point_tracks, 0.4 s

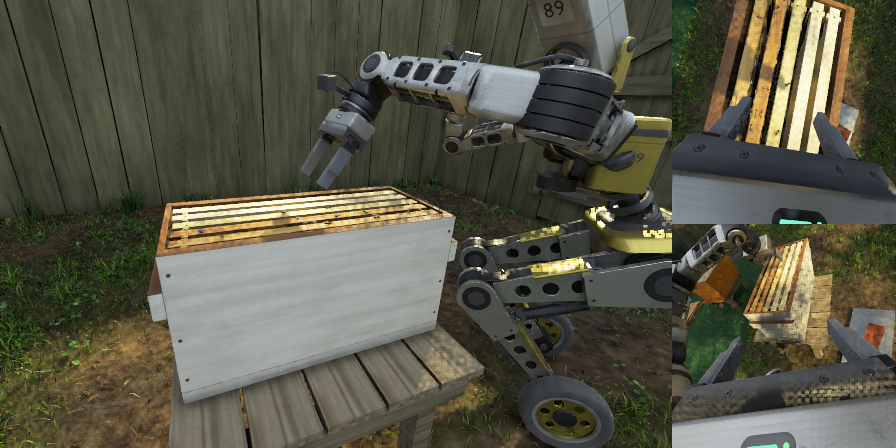R 295 -357 894, -59 68 -44, -68 -13 72, 110. L -37 -93 585, -56 82 10, -39 -37 84, 85. Camera 466, 4 -93 -37
0: (457.2, 76.4, 0.947)
1: (461.6, 93.0, 0.848)
2: (419.2, 100.1, 0.941)
10: (351.7, 117.2, 0.572)
11: (306.2, 166.7, 0.629)
12: (325.5, 180.2, 0.541)

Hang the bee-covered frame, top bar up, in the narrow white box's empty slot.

0: (457.2, 76.4, 0.947)
1: (461.6, 93.0, 0.848)
2: (419.2, 100.0, 0.941)
10: (363.6, 90.3, 0.563)
11: (316.4, 143.0, 0.619)
12: (337.8, 152.7, 0.531)
